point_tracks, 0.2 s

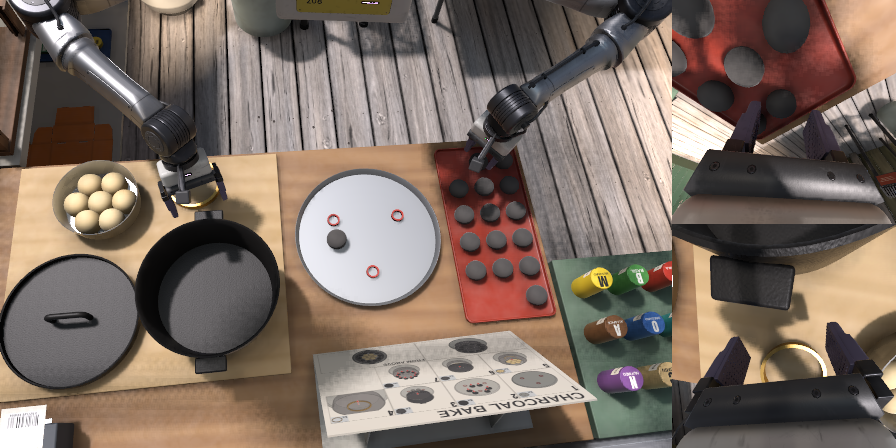R -287 -51 1064, 11 69 71, -91 35 -20, 94. L 336 -163 1172, -7 37 93, -72 -66 21, 54. Base. Camera 1075, 6 -37 -93
0: (177.6, 152.6, 0.979)
1: (223.0, 189.0, 1.075)
2: (169.9, 207.9, 1.053)
10: (501.1, 123.0, 1.061)
11: (469.2, 141.5, 1.180)
12: (494.5, 161.9, 1.165)
base: (0.000, 0.000, 0.000)

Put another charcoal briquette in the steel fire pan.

0: (177.6, 152.7, 0.978)
1: (223.0, 189.1, 1.075)
2: (169.8, 207.9, 1.052)
10: (501.7, 123.8, 1.068)
11: (470.1, 142.0, 1.188)
12: (495.3, 162.4, 1.172)
